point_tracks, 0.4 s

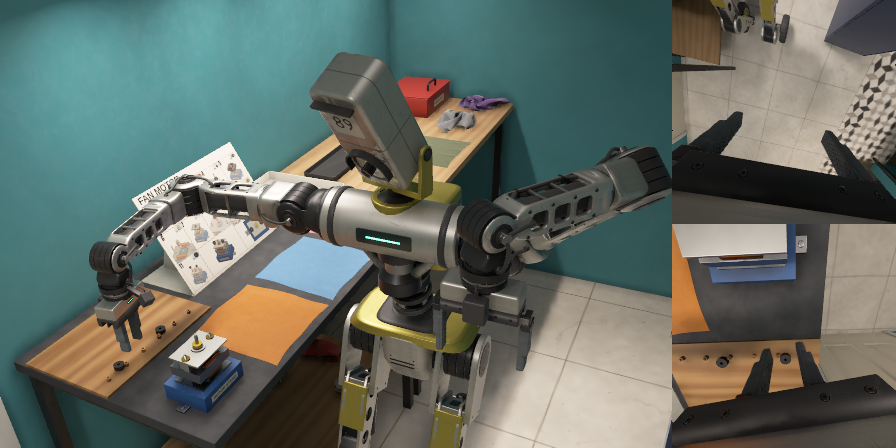R -442 250 1411, 7 88 47, -30 47 -83, 33. L 213 186 967, 6 88 47, 88 17 -44, 110. Base. Camera 970, -7 -88 -47
0: (117.9, 292.7, 1.355)
1: (137.0, 331.5, 1.433)
2: (123.3, 346.5, 1.389)
10: (482.6, 280.9, 0.910)
11: (523.6, 360.4, 0.938)
12: (437.3, 338.1, 0.995)
base: (0.000, 0.000, 0.000)

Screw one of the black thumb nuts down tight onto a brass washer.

0: (110.4, 292.5, 1.367)
1: (126.8, 330.8, 1.447)
2: (119.0, 346.0, 1.400)
10: (482.5, 280.8, 0.910)
11: (523.6, 360.2, 0.939)
12: (437.3, 337.9, 0.995)
